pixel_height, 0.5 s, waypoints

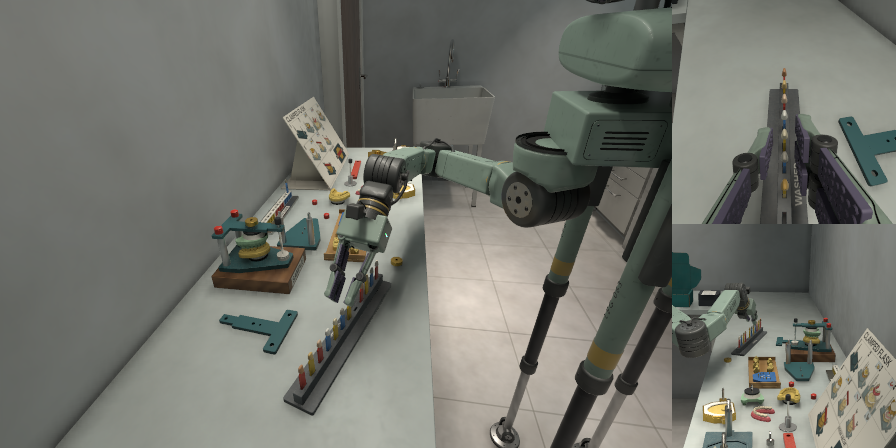R -10 396 474, -38 62 -69, -88 -1 47, 20. Base. Camera 503, -3 48 88, 100 5 0

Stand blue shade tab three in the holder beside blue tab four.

R342306075 B500500500
